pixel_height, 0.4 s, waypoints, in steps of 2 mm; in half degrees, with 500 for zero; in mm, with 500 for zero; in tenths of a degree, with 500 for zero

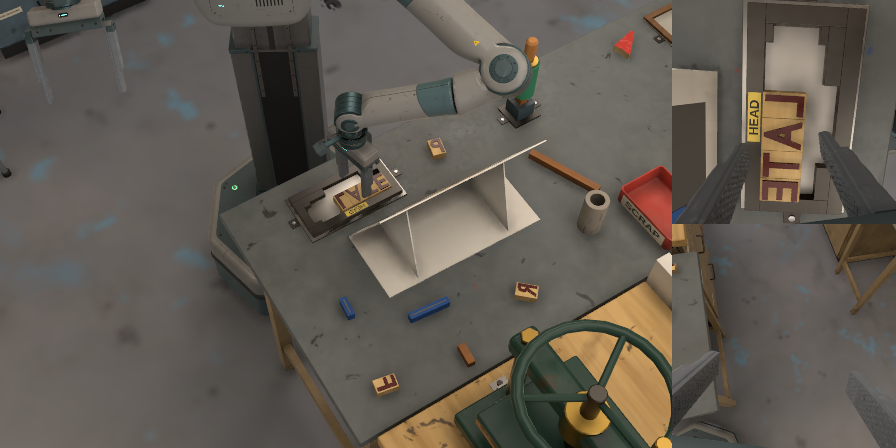R -542 1282 1144, 8 85 -52, -99 0 -16, 128. L -39 1756 1251, 0 100 0, -66 0 75, 70. Base. Camera 2682, -4 84 54, 100 5 0

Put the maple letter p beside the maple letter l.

R085090700500500500500 L375168468503427499499 B500500500
